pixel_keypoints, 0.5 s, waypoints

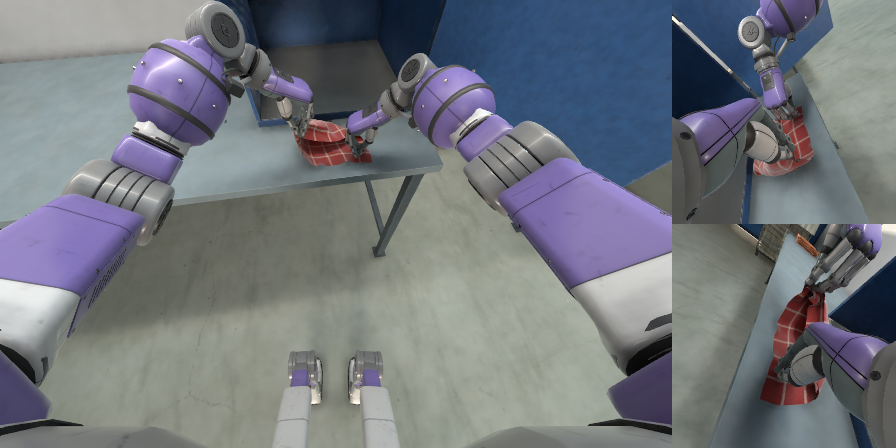R 64 -201 627, -2 47 88, -100 -9 3, 0, tips 14 47 123, 22 52 126, 4 49 125, -13 51 122. L -85 -224 533, 0 47 88, -94 31 -16, 0, tips 14 -42 125, 23 -48 125, 4 -49 127, -13 -47 122. Base. Head 0 62. Camera 1284, 0 -47 -88

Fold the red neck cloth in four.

R527335510527392509513391507t501476501i500517500m500521501r500521500 L455280500t503478491i497511495m500508496r500500500 B500500500 E500500
